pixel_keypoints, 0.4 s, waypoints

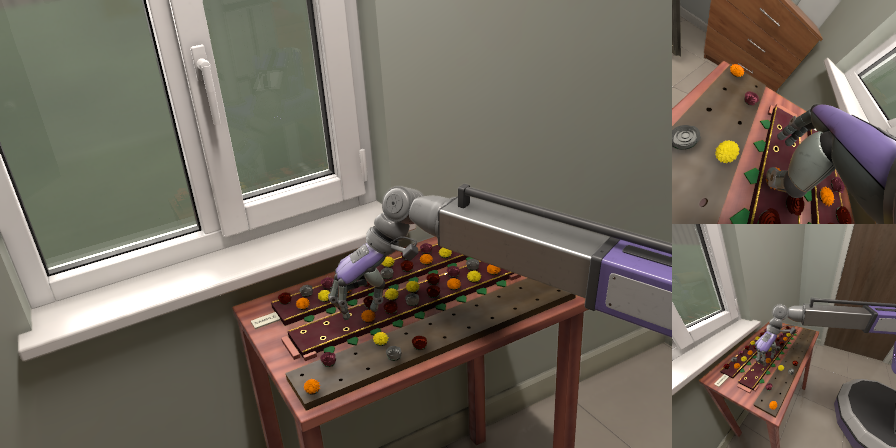R 47 168 1286, 12 88 46, -98 18 -10, 43, tips 14 18 122, 24 77 123, 6 77 123, -8 30 73, -17 31 64. Camera 804, -12 -88 -46

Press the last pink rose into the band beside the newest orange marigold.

R492579449517654451482664451t501499500i500501500m500501500r500501505l499501504
